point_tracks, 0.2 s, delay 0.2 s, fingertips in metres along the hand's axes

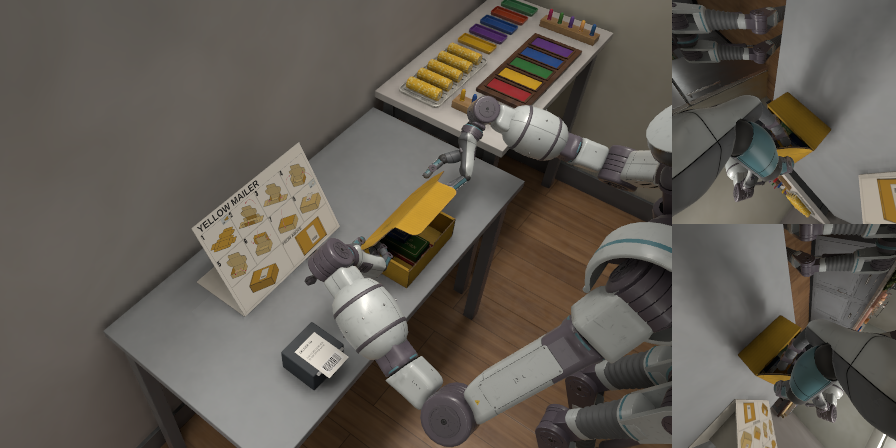R 286 -132 1972, -90 43 9, 41 90 -16, 19, tips 21 38 153, 30 78 155, 6 78 154. L 86 59 1799, 7 -46 88, -83 -51 -20, 19, tips 22 -39 153, 30 -78 155, 6 -78 155. Base. Camera 1528, 0 -66 -75
0: (467.8, 161.4, 1.961)
1: (428.1, 173.1, 1.975)
2: (433.8, 184.8, 1.968)
3 thumb: (0.021, 0.038, 0.153)
4 index: (0.030, 0.078, 0.155)
5 middle: (0.006, 0.078, 0.154)
10: (365.5, 267.6, 1.692)
11: (360.8, 241.0, 1.795)
12: (372.6, 248.3, 1.802)
13 thumb: (0.022, -0.039, 0.153)
14 index: (0.030, -0.078, 0.155)
15 middle: (0.006, -0.078, 0.155)
base: (0.000, 0.000, 0.000)

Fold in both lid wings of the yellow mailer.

0: (468.0, 161.4, 1.960)
1: (429.2, 175.0, 1.973)
2: (433.1, 183.0, 1.969)
3 thumb: (0.022, 0.045, 0.153)
4 index: (0.030, 0.070, 0.155)
5 middle: (0.006, 0.071, 0.154)
10: (365.9, 267.6, 1.693)
11: (362.9, 242.1, 1.796)
12: (371.1, 247.1, 1.802)
13 thumb: (0.022, -0.044, 0.153)
14 index: (0.030, -0.070, 0.155)
15 middle: (0.006, -0.071, 0.155)
